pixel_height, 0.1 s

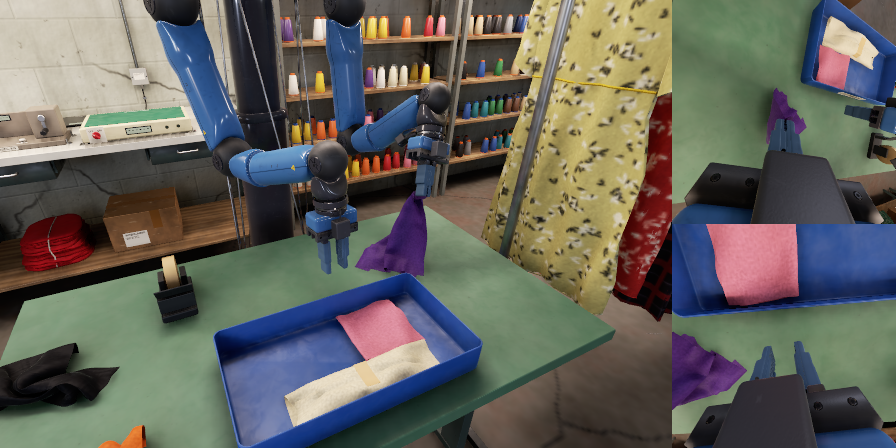R -8 459 646, 4 100 -9, -86 -1 -51, 30. L 205 367 811, -13 86 -48, -85 -35 -39, 2. Base. Camera 548, 0 49 87, 100 1 0

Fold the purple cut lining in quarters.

R333263090 L420187188498500499501 B500500500
